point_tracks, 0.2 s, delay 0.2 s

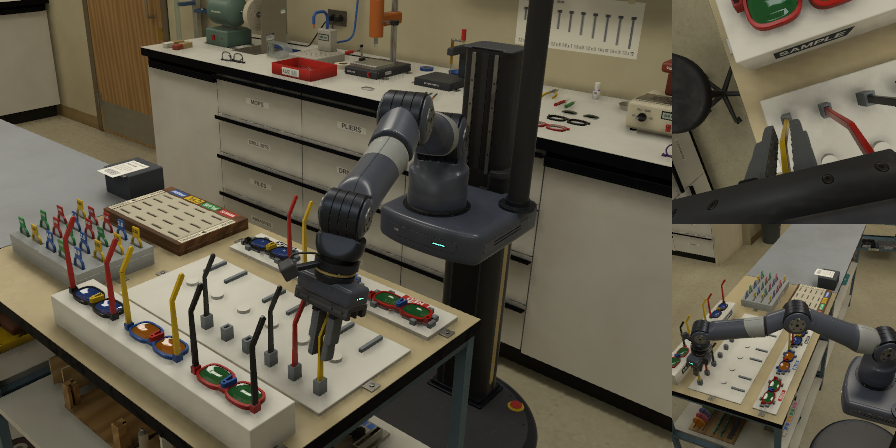R -23 198 1144, -17 96 24, -73 -28 62, 17. Base. Camera 730, 1 -91 -41
0: (333.2, 277.0, 1.116)
1: (328.9, 352.9, 1.133)
2: (312.0, 343.8, 1.156)
base: (0.000, 0.000, 0.000)

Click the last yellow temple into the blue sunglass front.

0: (333.1, 276.8, 1.116)
1: (324.9, 350.6, 1.138)
2: (315.8, 345.7, 1.150)
